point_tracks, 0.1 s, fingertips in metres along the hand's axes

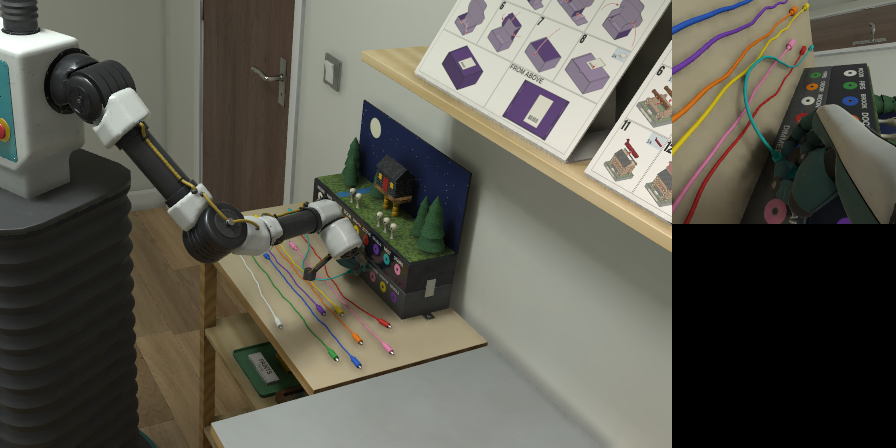R 47 107 2001, 49 57 66, -48 -45 75, 1, tips 18 35 107, 19 56 108, 6 45 63, -10 43 56, -22 41 51. Base. Camera 1067, 8 -88 -47
0: (329.6, 240.1, 1.922)
1: (356.8, 270.2, 1.993)
2: (352.5, 265.9, 2.009)
3 thumb: (0.018, 0.035, 0.107)
4 index: (0.019, 0.056, 0.108)
5 middle: (0.006, 0.045, 0.063)
6 ring: (-0.010, 0.043, 0.056)
7 little: (-0.022, 0.041, 0.051)
base: (0.000, 0.000, 0.000)

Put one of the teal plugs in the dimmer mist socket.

0: (330.4, 238.9, 1.923)
1: (357.5, 269.5, 1.994)
2: (353.3, 265.3, 2.009)
3 thumb: (0.022, 0.065, 0.083)
4 index: (0.025, 0.030, 0.086)
